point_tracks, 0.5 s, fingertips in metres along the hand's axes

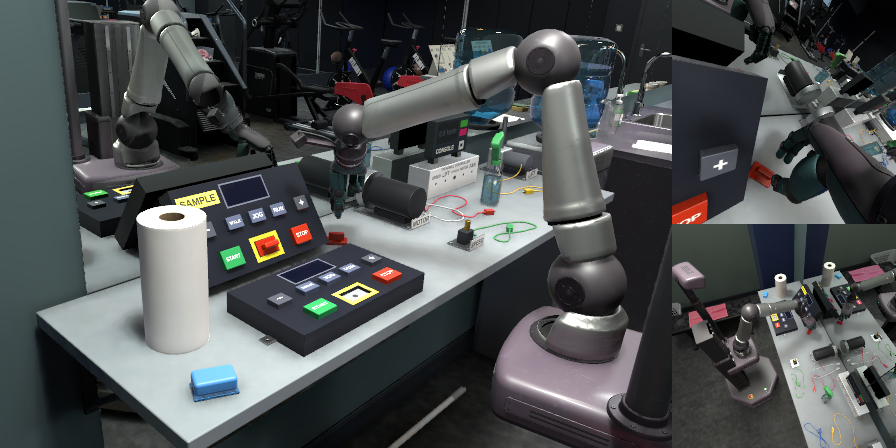R 4 -33 1281, -5 93 36, -1 -37 93, 22, tips 15 28 124, 23 65 125, 6 65 125, -10 40 66, -21 39 60. Base. Camera 514, 5 -93 -36
0: (339.9, 153.4, 1.237)
1: (337.1, 211.1, 1.261)
2: (336.8, 204.4, 1.301)
3 thumb: (0.015, 0.028, 0.124)
4 index: (0.023, 0.065, 0.125)
5 middle: (0.006, 0.065, 0.125)
6 ring: (-0.010, 0.040, 0.066)
7 little: (-0.021, 0.039, 0.060)
base: (0.000, 0.000, 0.000)

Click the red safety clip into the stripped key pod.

0: (338.8, 171.6, 1.252)
1: (336.2, 228.4, 1.276)
2: (335.7, 221.1, 1.315)
5 middle: (0.006, 0.066, 0.125)
7 little: (-0.021, 0.039, 0.059)
